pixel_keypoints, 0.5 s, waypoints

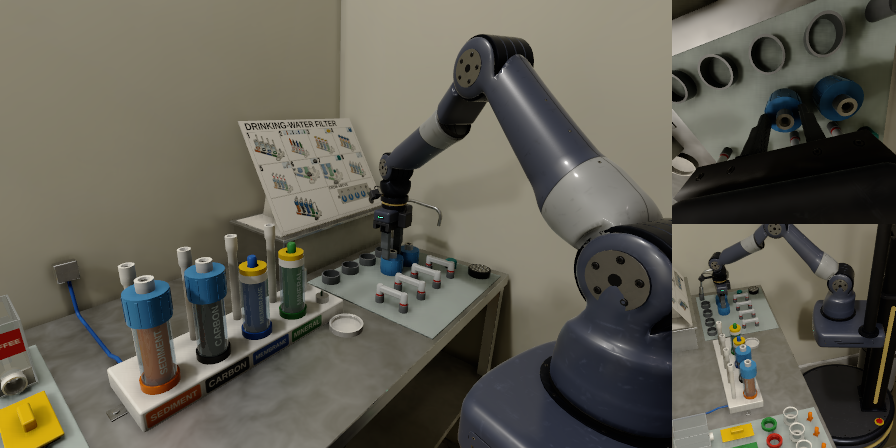R 146 72 960, -1 95 31, 67 -23 71, 42. Base. Camera 418, 1 -95 -31

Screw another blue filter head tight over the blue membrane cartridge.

R557474500552541516556538485 B500500500
